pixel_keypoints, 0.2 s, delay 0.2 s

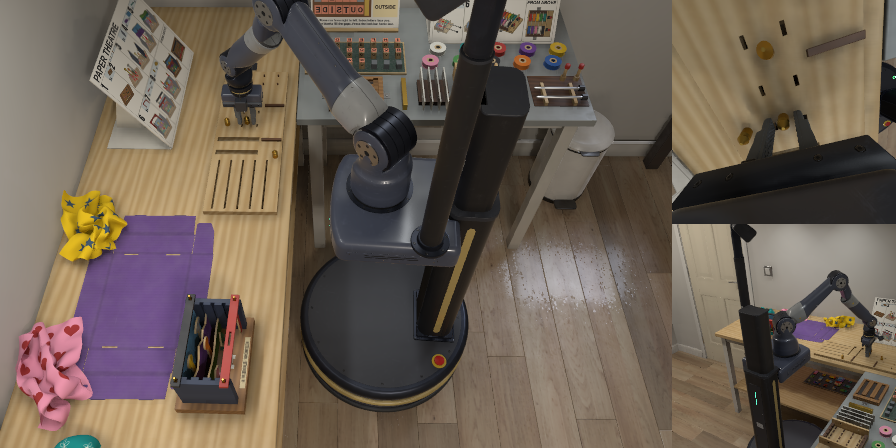R -266 -310 1728, 0 55 83, 100 1 0, 30. Base. Camera 1293, 0 -56 -83

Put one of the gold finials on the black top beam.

R405299502407344501414344501 B500500500
